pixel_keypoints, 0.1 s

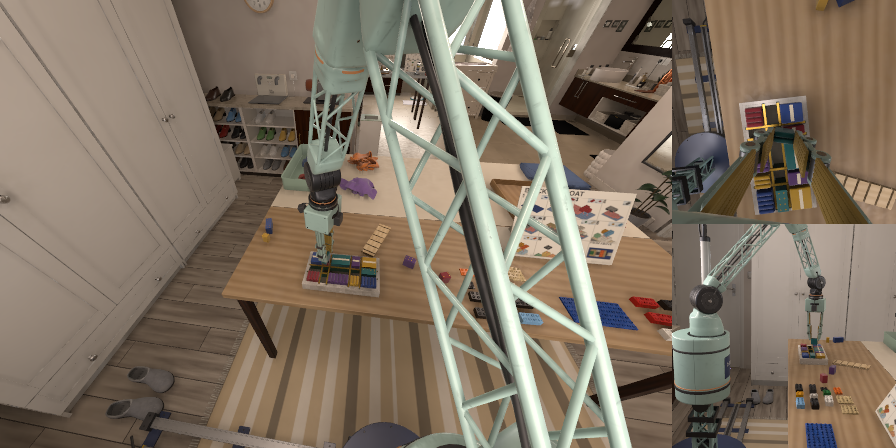R -40 106 871, 0 72 69, 37 -64 67, 39. Base. Camera 783, 0 -74 -67

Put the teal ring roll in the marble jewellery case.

R486519462485560466489546461 B500500500
